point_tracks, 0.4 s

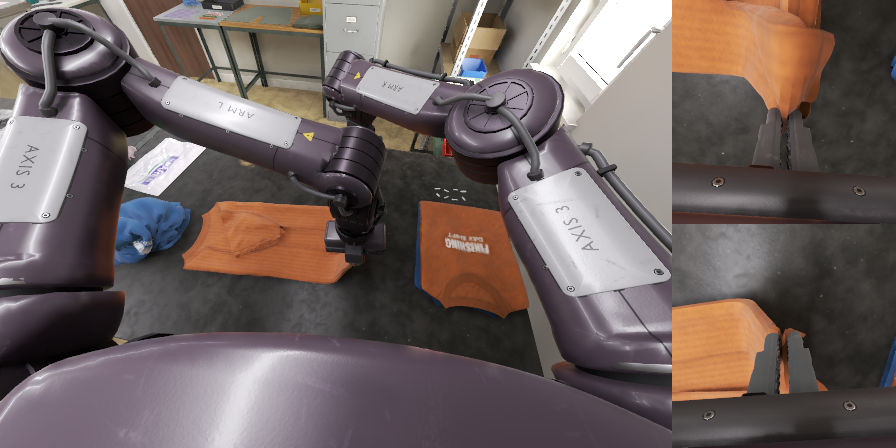R 67 -139 655, 6 56 83, 99 5 -11, 7. L 43 80 510, 7 56 83, 99 5 -12, 4. Base. Head 6 56. Camera 642, 0 -55 -83
0: (359.0, 139.8, 0.556)
1: (353.4, 175.3, 0.657)
2: (362.6, 175.6, 0.654)
10: (354.0, 230.2, 0.411)
11: (359.4, 258.6, 0.509)
12: (348.7, 257.9, 0.512)
base: (0.000, 0.000, 0.000)
head: (0.101, 0.981)

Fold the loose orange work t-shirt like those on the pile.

0: (359.8, 140.4, 0.556)
1: (354.1, 175.8, 0.656)
2: (363.1, 176.0, 0.653)
10: (354.0, 230.3, 0.411)
11: (359.8, 258.8, 0.509)
12: (348.3, 258.0, 0.512)
